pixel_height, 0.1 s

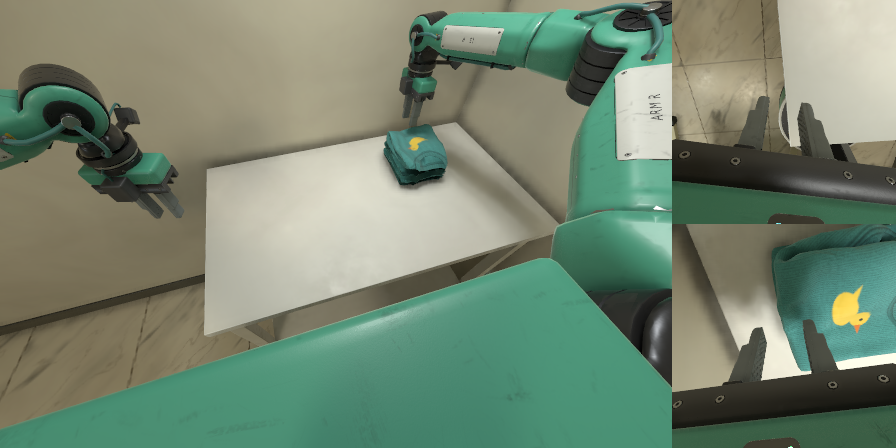R 226 411 680, 2 100 -6, 27 -6 -96, 38. L -328 363 281, 0 100 -1, 100 0 3, 30. Camera 532, 0 82 57, 100 0 0

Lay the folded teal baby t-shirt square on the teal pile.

R412112143502500500500 L166210169
